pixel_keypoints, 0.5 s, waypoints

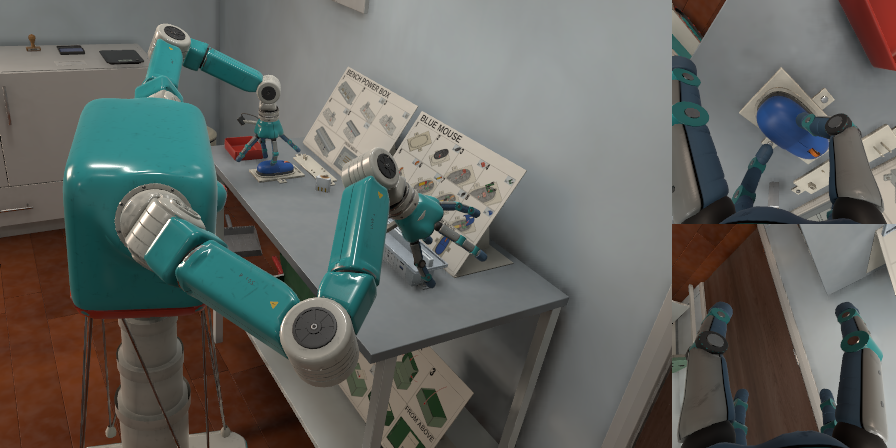R 201 40 1064, 69 55 47, 55 -82 15, 126, tips 0 -73 123, 72 0 123, 0 72 123, -72 0 123. L -202 -198 1858, -5 86 50, -47 -47 75, 39, tips 0 26 123, 96 0 108, 0 -27 123, -96 0 108. Base. Camera 795, 10 -87 -48

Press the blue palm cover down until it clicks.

R571475500592585500636481500t500500500i500500500r500500500 L432345500431399492433402508t500484494i497500503m500521491r503500502 B500500500
